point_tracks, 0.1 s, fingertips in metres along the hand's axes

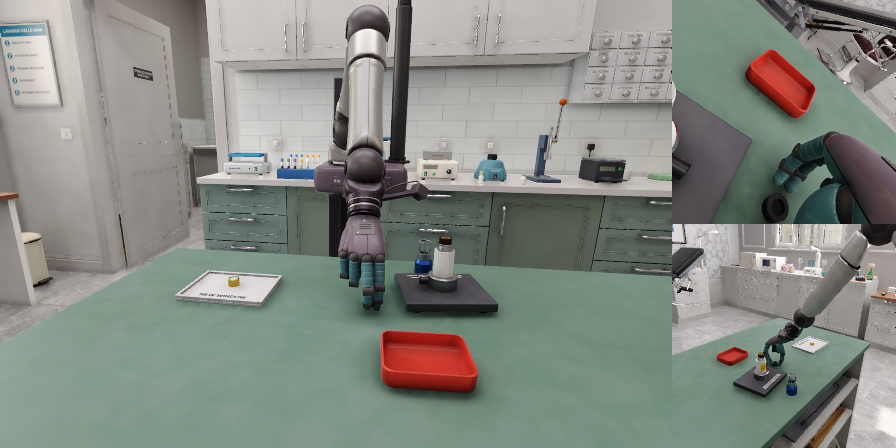R 61 123 625, -1 97 25, -6 25 -97, 36, tips 15 21 124, 24 72 126, 7 72 125, -10 40 65, -22 41 57. Camera 1131, 1 -97 -25
0: (372.5, 227.3, 0.595)
1: (369.6, 287.4, 0.652)
2: (370.7, 301.5, 0.598)
3 thumb: (0.015, 0.021, 0.124)
4 index: (0.024, 0.072, 0.126)
5 middle: (0.007, 0.072, 0.125)
6 ring: (-0.010, 0.040, 0.065)
7 little: (-0.022, 0.041, 0.057)

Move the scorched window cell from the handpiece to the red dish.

0: (373.0, 220.8, 0.592)
1: (370.1, 281.8, 0.649)
2: (371.2, 295.3, 0.595)
3 thumb: (0.015, 0.022, 0.124)
4 index: (0.024, 0.071, 0.125)
5 middle: (0.007, 0.073, 0.125)
6 ring: (-0.010, 0.040, 0.066)
7 little: (-0.021, 0.039, 0.059)
